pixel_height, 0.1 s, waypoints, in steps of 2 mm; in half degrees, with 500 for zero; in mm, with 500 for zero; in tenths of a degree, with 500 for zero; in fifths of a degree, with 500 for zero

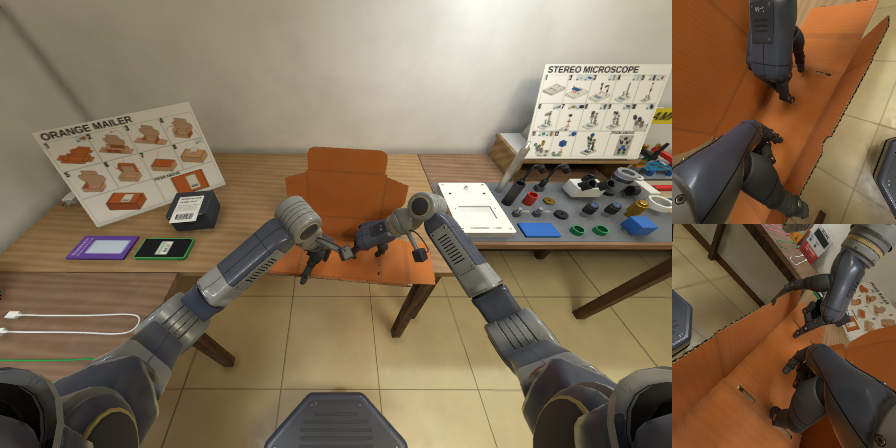R 89 584 403, -2 99 15, -100 -1 -4, 33, tips 11 14 123, 16 82 125, 6 43 72, -10 41 65, -21 39 59. L -54 558 346, -24 95 -22, -48 -31 -82, 65, tips 15 10 123, 15 -98 126, 6 -43 74, -10 -40 66, -21 -39 59. Base. Head 0 48. Camera 1361, 0 74 67, 100 0 0

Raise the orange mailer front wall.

R366257382499500498497t504501501i499498500m500500499r500500498l500500499 L314262401500500500499t499499500i500496499m500500500r500500500l500500500 B500499500 E501500
